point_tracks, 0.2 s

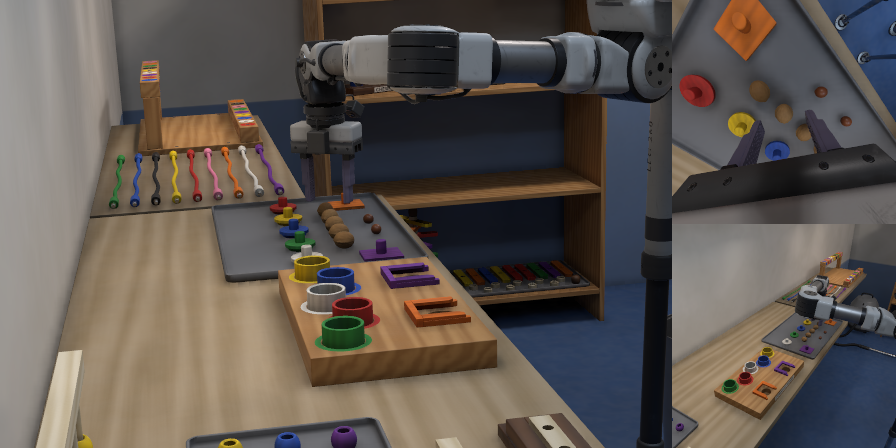R -12 -49 1876, 4 97 24, 92 5 -38, 58. Base. Camera 481, -5 -97 -25
0: (324.7, 122.5, 1.848)
1: (306.8, 192.5, 1.891)
2: (349.6, 194.5, 1.862)
base: (0.000, 0.000, 0.000)

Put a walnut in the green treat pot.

0: (324.9, 122.5, 1.848)
1: (307.0, 192.5, 1.892)
2: (349.7, 194.6, 1.861)
